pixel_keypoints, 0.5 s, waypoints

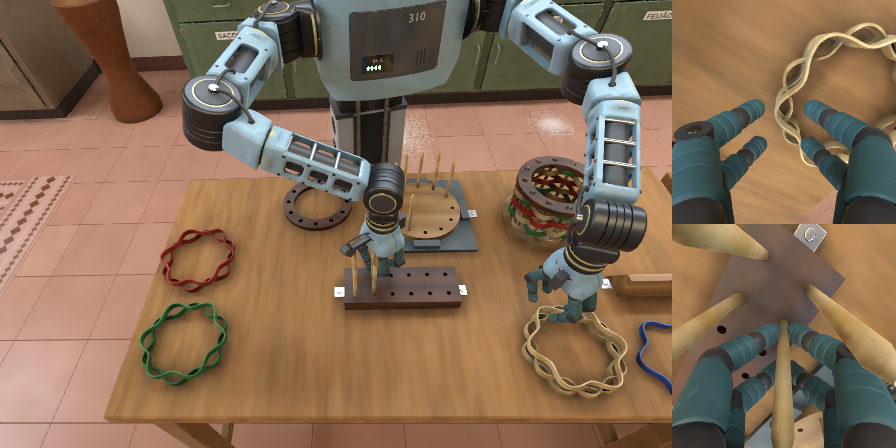R 92 85 825, 5 65 76, -56 -61 56, 3, tips 19 -10 131, 19 9 132, -19 6 130, -19 -6 130. L 397 143 725, 5 64 76, 50 65 -58, 31, tips 19 24 131, 19 -23 131, -19 -23 131, -19 23 131. Base. Camera 742, -5 -65 -76

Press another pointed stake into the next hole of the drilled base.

R547459413547528425541519422t500510496i500485494m500490495r500510495 L740560500725632498701597502t500500500i500499499m500499499r500501499 B501500500
